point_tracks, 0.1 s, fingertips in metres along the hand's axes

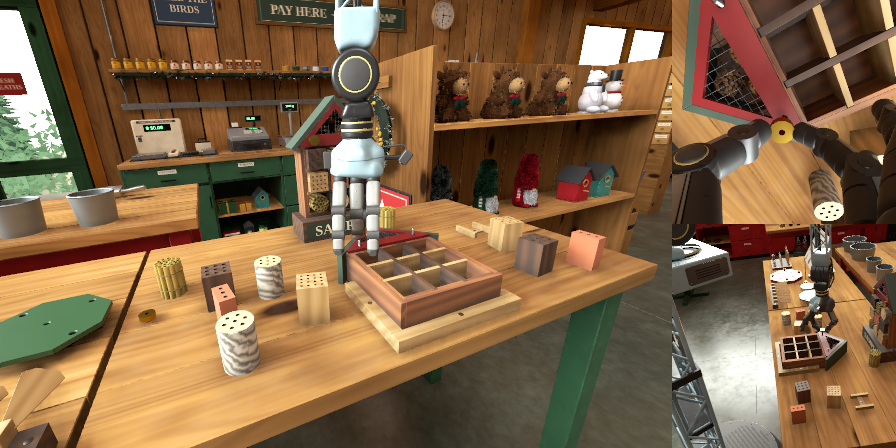R 47 5 631, 4 94 33, -14 33 -93, 20, tips 0 -25 175, 30 95 176, 0 19 177, -30 95 176. Base. Camera 325, -5 -94 -33
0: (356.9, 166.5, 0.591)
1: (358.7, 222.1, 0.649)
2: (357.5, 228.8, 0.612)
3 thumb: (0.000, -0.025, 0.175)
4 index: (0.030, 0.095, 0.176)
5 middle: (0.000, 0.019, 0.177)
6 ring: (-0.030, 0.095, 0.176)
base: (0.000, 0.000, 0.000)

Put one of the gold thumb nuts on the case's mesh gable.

0: (356.1, 167.9, 0.589)
1: (357.9, 224.8, 0.640)
2: (357.0, 229.1, 0.616)
3 thumb: (0.000, -0.013, 0.171)
5 middle: (0.000, 0.001, 0.170)
6 ring: (-0.030, 0.094, 0.176)
